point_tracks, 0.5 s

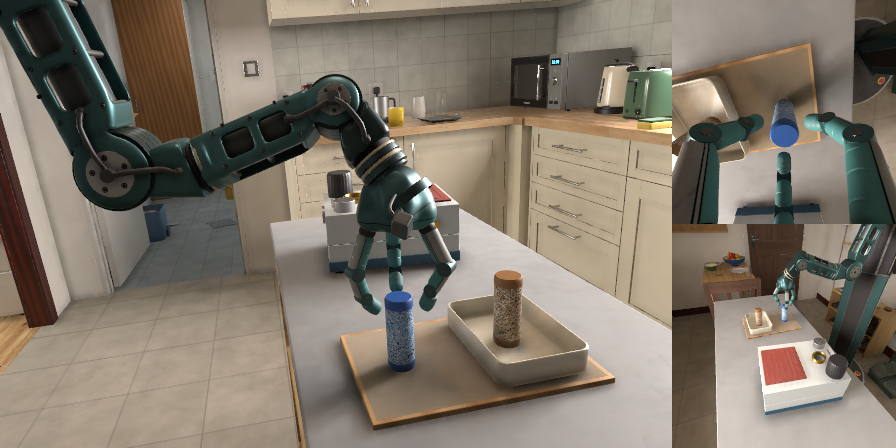R 79 88 600, 8 95 29, -85 -9 53, 55, tips 0 -36 152, 31 18 153, -31 18 152. Base. Camera 1178, -8 -95 -29
0: (393.5, 201.1, 0.565)
1: (426.0, 298.3, 0.581)
2: (371.4, 288.4, 0.620)
3: (0.000, -0.036, 0.152)
4: (0.031, 0.018, 0.153)
5: (-0.031, 0.018, 0.152)
base: (0.000, 0.000, 0.000)

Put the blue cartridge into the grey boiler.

0: (393.7, 209.0, 0.568)
1: (424.0, 305.0, 0.585)
2: (373.9, 295.5, 0.621)
3: (0.000, -0.031, 0.152)
4: (0.026, 0.015, 0.153)
5: (-0.027, 0.015, 0.152)
